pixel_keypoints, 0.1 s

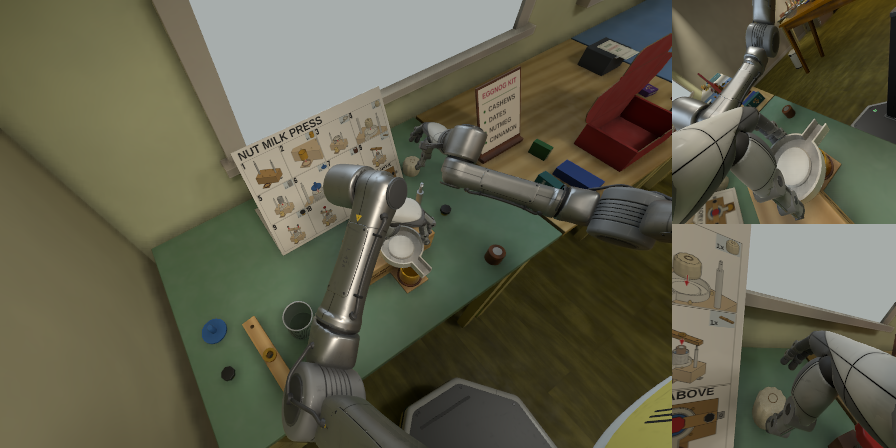R 241 -217 983, -25 36 90, 4 -92 38, 80, tips 11 3 134, 26 99 135, 7 99 135, -11 43 71. L 150 40 737, 8 56 82, -98 21 -5, 93, tips 9 6 134, 25 -105 137, 6 -101 135, -11 -47 60. Base. Camera 789, -7 -56 -83

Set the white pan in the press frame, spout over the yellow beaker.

R599354500579410502577373498t500500500i500501500r500500500 L568460546543514542584502538t500479503i500504501m500510500r500500500 B500500500
